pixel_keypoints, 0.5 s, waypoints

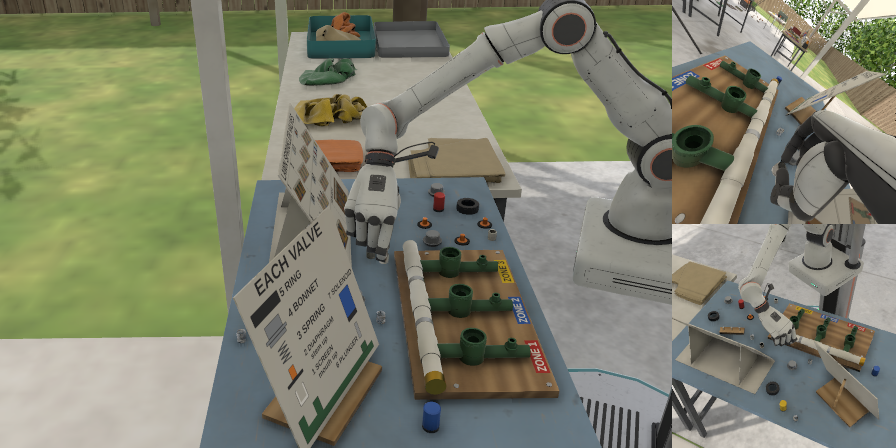R 101 69 1459, 0 89 46, -18 46 -87, 3, tips 24 48 155, 26 82 157, 9 63 94, -14 59 84, -31 58 76. Base. Camera 1723, -1 -86 -51

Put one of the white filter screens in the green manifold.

R587440479585510483583516488t500504498i500496498m500499501r500500500l501499501
